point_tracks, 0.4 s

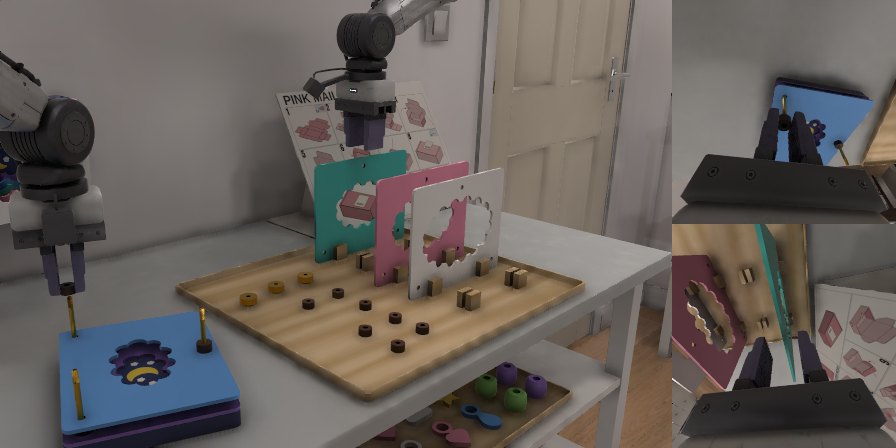R 49 -143 1137, 0 96 29, -67 -22 71, 34. L -314 64 772, 0 96 30, 93 -11 36, 16. Base. Camera 400, 0 -96 -29
0: (364.4, 68.0, 1.102)
1: (374.5, 141.7, 1.118)
2: (352.5, 137.7, 1.156)
10: (52.7, 177.4, 0.737)
11: (81.8, 275.8, 0.779)
12: (48.8, 280.2, 0.766)
base: (0.000, 0.000, 0.000)

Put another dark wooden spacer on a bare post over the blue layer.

0: (364.4, 67.9, 1.102)
1: (374.5, 141.6, 1.118)
2: (352.4, 137.6, 1.156)
10: (53.7, 185.4, 0.739)
11: (75.7, 284.0, 0.778)
12: (57.3, 286.5, 0.771)
